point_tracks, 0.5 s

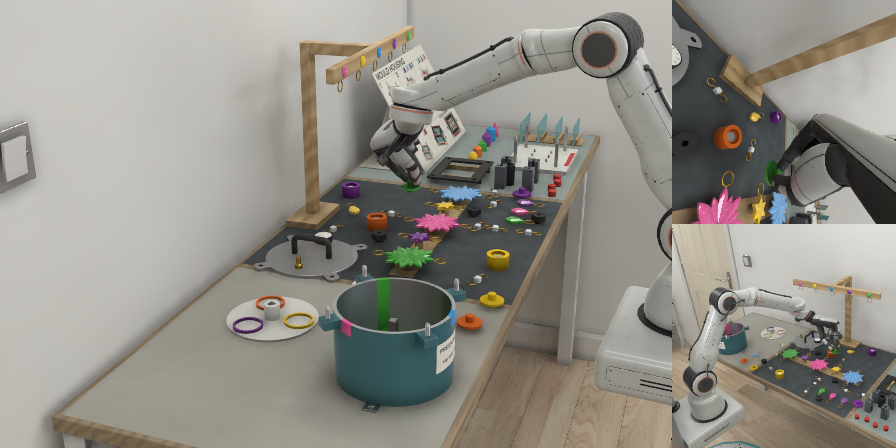R 169 -107 2069, 43 62 66, -61 -33 72, 0, tips 21 51 176, 22 83 178, 10 62 94, -14 59 85, -31 58 77. Base. Camera 790, -3 -93 -37
0: (388.1, 140.9, 1.991)
1: (411.7, 177.6, 2.062)
2: (405.8, 175.1, 2.077)
3: (0.021, 0.051, 0.176)
4: (0.022, 0.083, 0.178)
5: (0.010, 0.062, 0.094)
6: (-0.014, 0.059, 0.085)
7: (-0.031, 0.058, 0.077)
base: (0.000, 0.000, 0.000)

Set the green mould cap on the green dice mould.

0: (385.6, 151.1, 1.841)
1: (407.5, 188.9, 1.921)
2: (400.1, 186.6, 1.933)
3: (0.022, 0.055, 0.175)
4: (0.023, 0.079, 0.177)
6: (-0.015, 0.060, 0.084)
7: (-0.030, 0.058, 0.076)
